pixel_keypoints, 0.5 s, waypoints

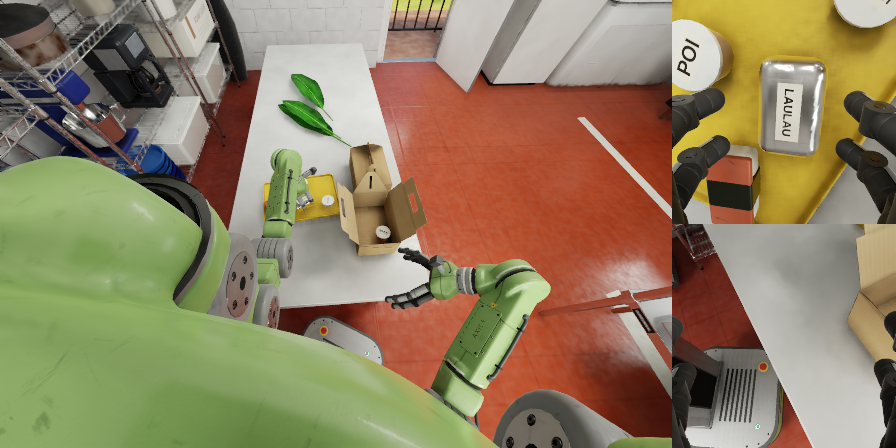R 173 144 611, -73 10 67, 36 -77 52, 126, tips 18 -74 147, 18 74 147, -18 74 147, -18 -74 147. L -143 -118 928, 3 28 96, 55 80 -25, 77, tips 18 46 146, 18 -47 146, -18 -47 146, -18 46 146. Base. Camera 832, 0 -49 -87

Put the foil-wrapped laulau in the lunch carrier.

R608581500 L461447547471477543461454540t500496500i500505500m500505500r500494500 B500500500
